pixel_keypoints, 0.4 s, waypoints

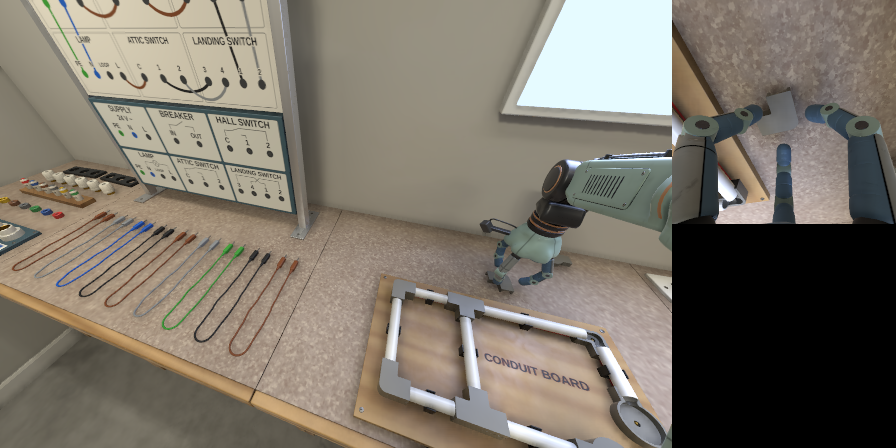R 420 122 549, 1 76 65, 88 -31 36, 52, tips 0 -34 147, 29 17 146, -29 17 147. Base. Camera 483, 0 -76 -65

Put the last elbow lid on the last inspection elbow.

R692530527655590521675570525t500499500i500500500m500500500 B500500500
